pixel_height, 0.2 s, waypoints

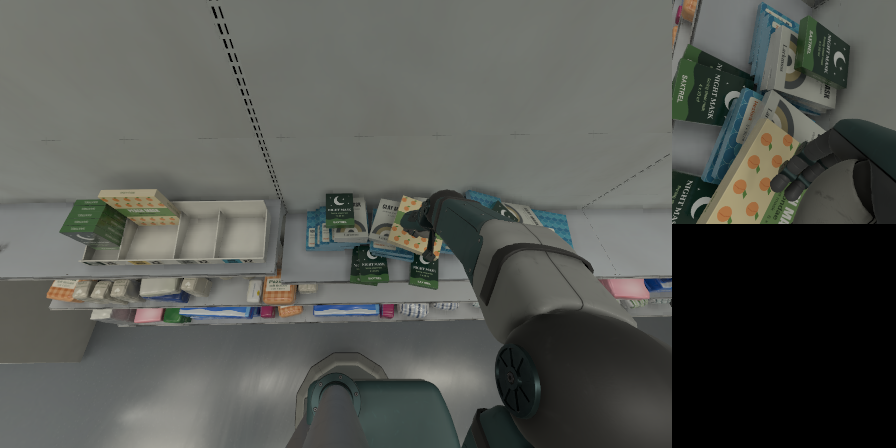R 244 645 305, 55 83 -4, -63 45 64, 32, tips 15 25 124, 21 70 125, 4 73 125. Base. Head 90 62. Camera 890, 0 88 47, 100 0 0

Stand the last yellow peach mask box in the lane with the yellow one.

R422239240501465487507t500495500i500504500m500501500 B500500500 E499500
